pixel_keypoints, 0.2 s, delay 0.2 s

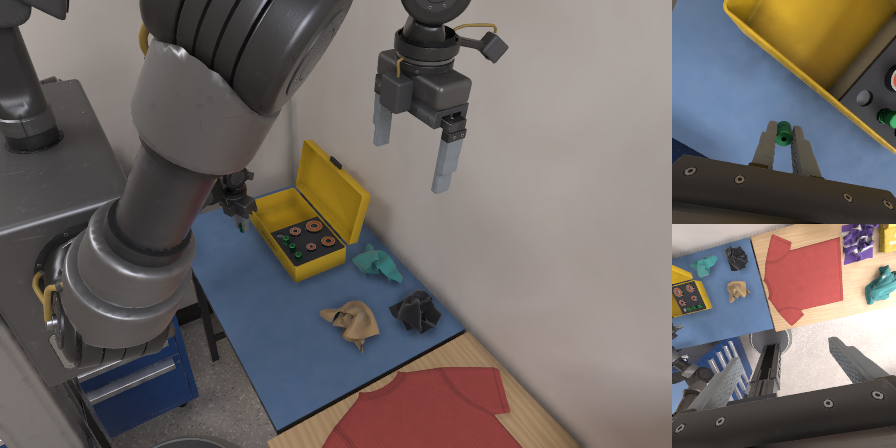R 93 -83 613, -3 76 65, 52 57 -64, 110. L -286 5 1489, 2 71 70, 82 39 -42, 19. Base. Camera 1072, 3 -76 -65

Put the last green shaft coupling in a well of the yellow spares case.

R586261500 L420453490428501491422493491 B500500500
